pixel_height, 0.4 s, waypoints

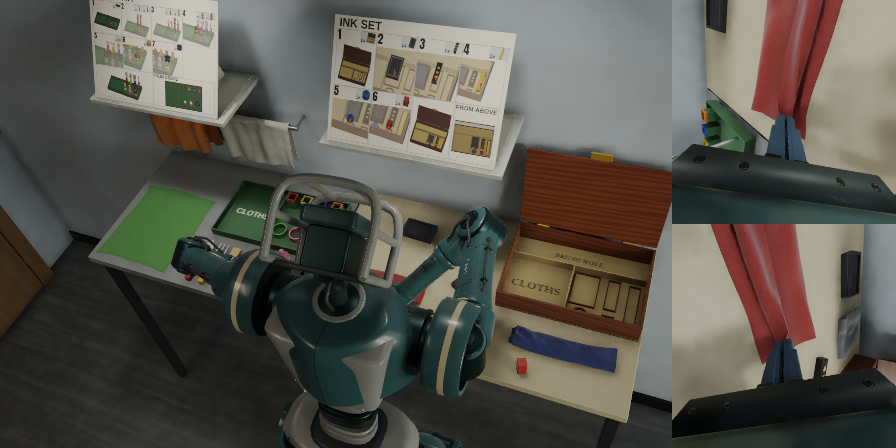R -26 1482 1004, 26 75 61, 30 -66 69, 2. L -218 1482 1075, 27 75 61, -29 67 -69, 1. Base. Camera 1512, -11 75 65, 99 15 0

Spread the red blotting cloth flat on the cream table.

R408302023500500500502 L337287023500500500499 B500500500
